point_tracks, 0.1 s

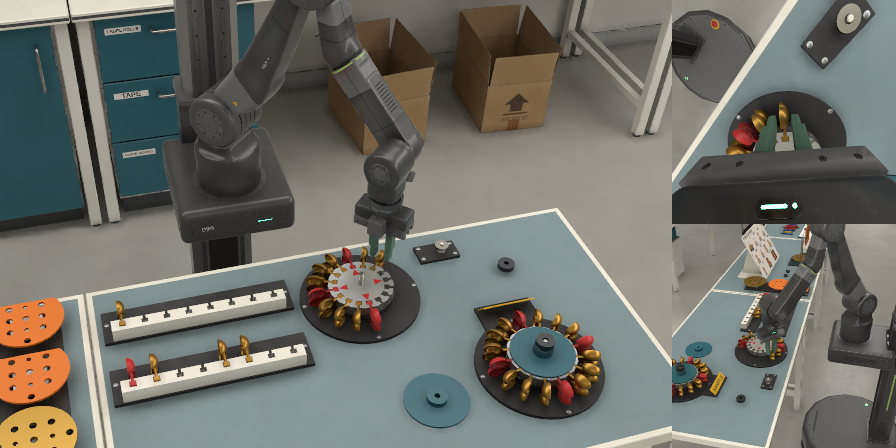R 92 57 1875, -3 75 66, 89 32 -33, 21. Base. Camera 1313, 3 -76 -65
0: (383.9, 206.0, 1.795)
1: (371.2, 247.4, 1.881)
2: (389.1, 254.0, 1.868)
base: (0.000, 0.000, 0.000)

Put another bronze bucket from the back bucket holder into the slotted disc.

0: (374.6, 200.0, 1.763)
1: (362.0, 242.6, 1.849)
2: (380.4, 249.0, 1.836)
